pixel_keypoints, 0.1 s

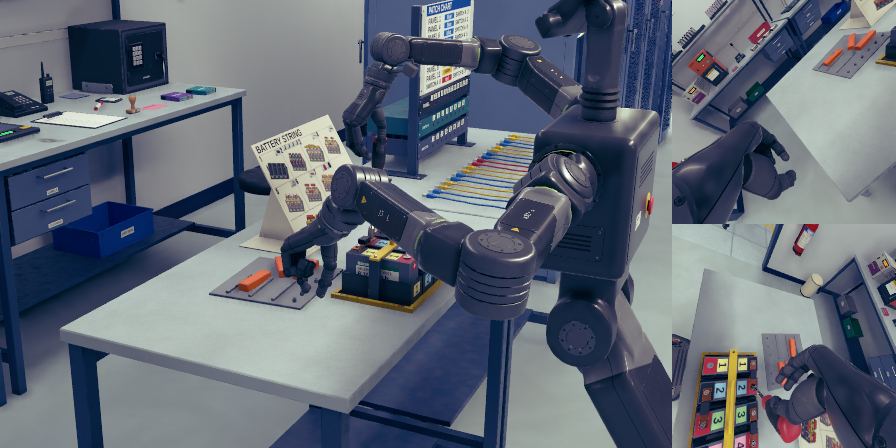R 78 -159 2032, 23 88 43, -85 39 -35, 17, tips 16 29 124, 22 62 126, 3 59 126, -9 40 65, -21 39 59. L -39 107 1563, 0 95 31, 81 18 -55, 6, tips 16 -32 124, 16 -62 126, 6 -43 74, -10 -40 66, -22 -39 59. Base. Camera 792, 0 -95 -31

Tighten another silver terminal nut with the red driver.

R523313500541386500529394501t500500501i499492498m501494499r500500500l500500500 L475492500483597499469591501t500500500i500500500m500500500l500500499 B500500500
